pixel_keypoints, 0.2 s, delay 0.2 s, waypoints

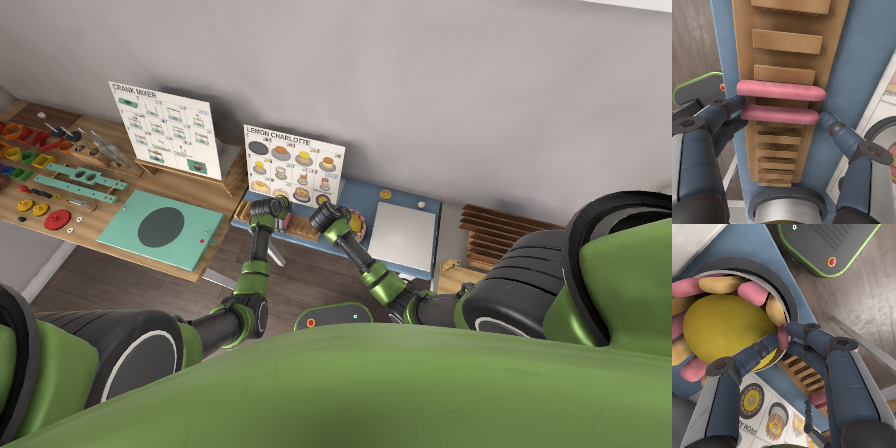R 8 37 906, -5 46 89, -69 63 -36, 5, tips 0 -13 144, 12 10 146, -12 10 146. L -216 -17 1002, 0 42 91, 28 -87 40, 79, tips 0 48 145, 12 -48 147, -12 -48 146. Base. Camera 933, 0 -42 -91

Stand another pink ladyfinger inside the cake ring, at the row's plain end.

R503491498504508500498517496t500498500i500502500m500502500 L443470482453477481446503487t500497500i500502500m500502500 B500500500
